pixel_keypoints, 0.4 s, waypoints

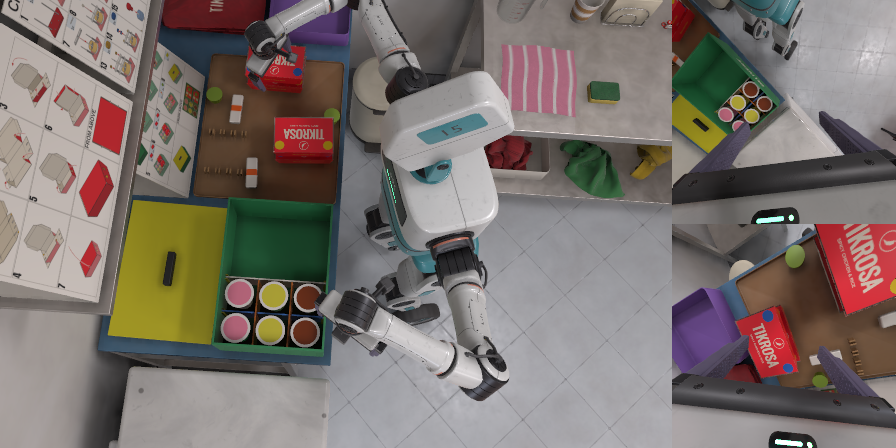R -183 -462 1852, 5 7 100, -55 84 -3, 128. L 26 226 1334, -3 29 96, 79 59 -16, 128. Base. Camera 1836, 3 -29 -96

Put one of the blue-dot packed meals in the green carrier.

R435211524441205526435273517 L514645500539689500484625500 B500500500
